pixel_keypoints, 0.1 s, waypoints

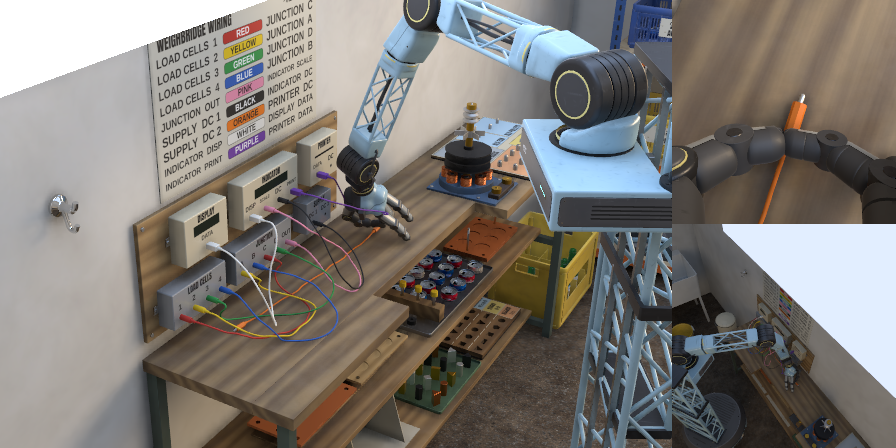R 97 2 2689, 15 55 82, 98 5 -22, 0, tips 0 -10 158, 30 100 174, 0 7 161, -30 99 174. Base. Camera 2041, 1 -89 -45

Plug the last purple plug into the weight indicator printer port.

R529464500529499501541501500t500489501i500523484m500512500r500521487 B500500500
